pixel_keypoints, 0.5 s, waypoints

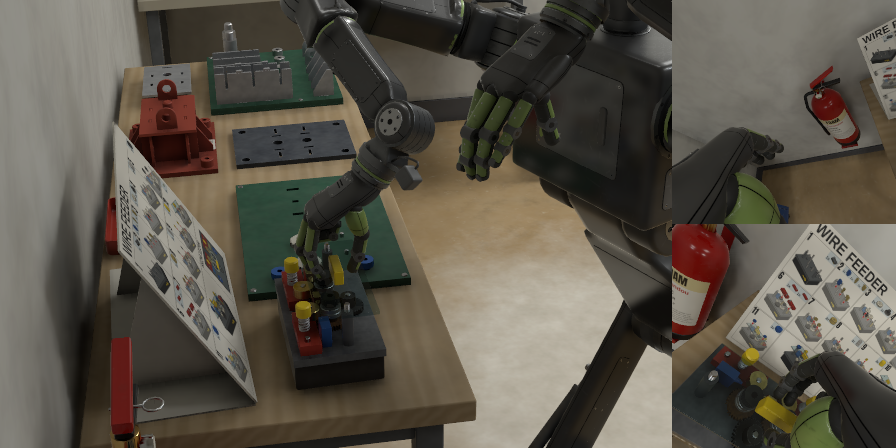R 0 59 1524, 4 88 48, -98 12 -14, 31, tips 15 24 124, 24 70 126, 7 70 126, -10 40 66, -21 39 60. L 189 -81 1166, 4 88 48, 85 -28 45, 96, tips 15 12 123, 21 -106 124, 4 -106 125, -13 -107 122, -28 -104 102. Base. Camera 1766, -4 -88 -47

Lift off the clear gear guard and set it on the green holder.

R496449500513559500485564501t500508499i500495499m499495499r500501500l500500499 L676228500 B500500500
